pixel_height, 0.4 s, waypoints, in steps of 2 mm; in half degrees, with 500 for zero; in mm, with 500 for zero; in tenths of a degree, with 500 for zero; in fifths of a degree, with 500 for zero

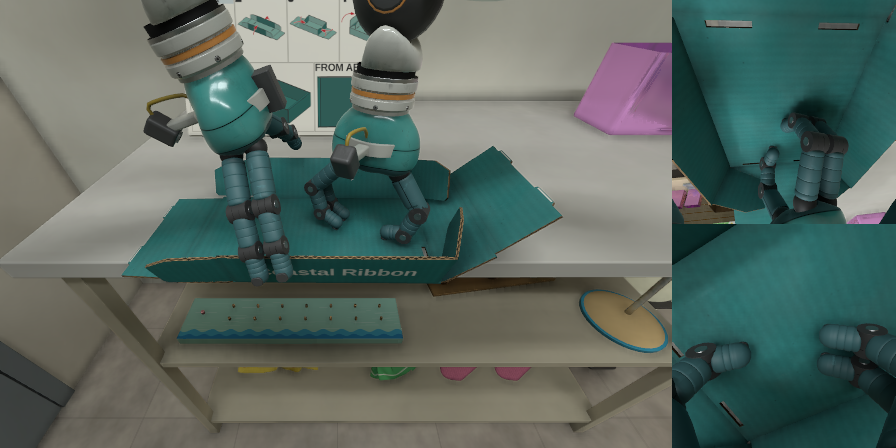R 33 233 267, -7 99 -8, -91 -3 42, 45, tips 0 -31 130, 12 31 130, -12 31 130. L -51 183 260, 30 95 11, 1 -12 99, 126, tips 0 102 126, 12 -102 129, -12 -102 129. Base. Head 0 40. Camera 1036, 0 64 77, 100 0 0

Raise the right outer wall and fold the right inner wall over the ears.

R361236396499500500503t500499503i500500500m500505504 L292195422491500500500t500499500i500501500m500500500
